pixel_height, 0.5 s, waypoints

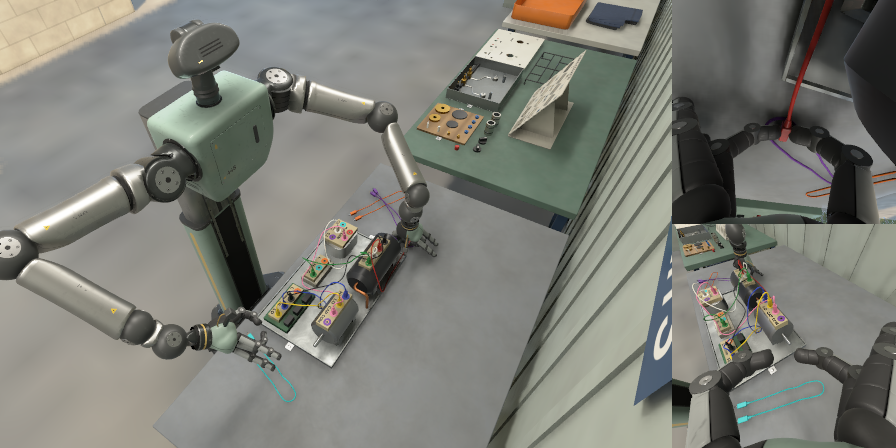R -221 996 525, 78 49 39, 45 -2 -89, 21, tips 0 -20 129, 23 102 129, 0 18 130, -23 101 130. L 225 1248 990, 9 98 20, -94 2 35, 6, tips 0 14 128, 23 -98 133, 0 -10 130, -23 -94 137. Base. Camera 1247, -3 75 66, 100 4 0

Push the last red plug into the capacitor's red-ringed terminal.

R263327252500500500501t500500500i500500500m500500500r500502498 L408241008500500500494t500493496i500508505m500512493r500510506 B500500500
